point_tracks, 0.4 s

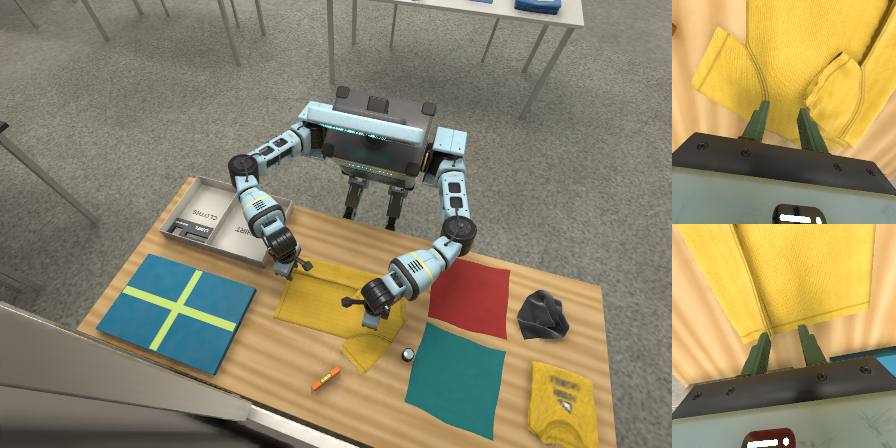R -153 165 1153, 4 54 84, -32 80 -50, 39. L 117 303 1067, 3 54 84, 32 -80 50, 40. Base. Camera 1136, -2 -54 -84
0: (285.5, 254.6, 1.052)
1: (294.3, 263.1, 1.168)
2: (287.7, 278.1, 1.138)
10: (374.1, 305.1, 0.966)
11: (373.8, 308.7, 1.082)
12: (368.8, 326.2, 1.052)
base: (0.000, 0.000, 0.000)

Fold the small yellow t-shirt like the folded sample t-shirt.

0: (285.4, 255.1, 1.052)
1: (294.3, 263.5, 1.168)
2: (287.6, 278.5, 1.138)
10: (373.9, 305.7, 0.966)
11: (373.6, 309.1, 1.082)
12: (368.6, 326.7, 1.053)
base: (0.070, 0.000, -0.002)
